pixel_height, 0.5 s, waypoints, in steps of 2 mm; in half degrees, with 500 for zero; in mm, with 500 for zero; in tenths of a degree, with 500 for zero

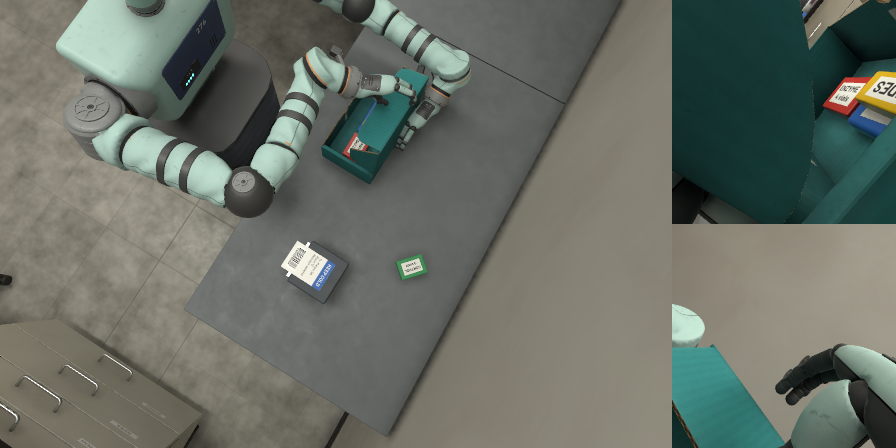R 134 842 417, 54 84 -8, 83 -54 -12, 50, tips 12 8 103, 18 71 105, 4 70 105. L 189 1046 412, -17 94 -30, 56 35 75, 70, tips 13 2 104, 17 -80 105, 4 -81 105. Base. Camera 1888, 0 99 16, 100 0 0

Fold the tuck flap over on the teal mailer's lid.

R399102517506499544499t498501500i500500500m500500500 L406136421500500500499t500500500i500500500m500500500 B500500500
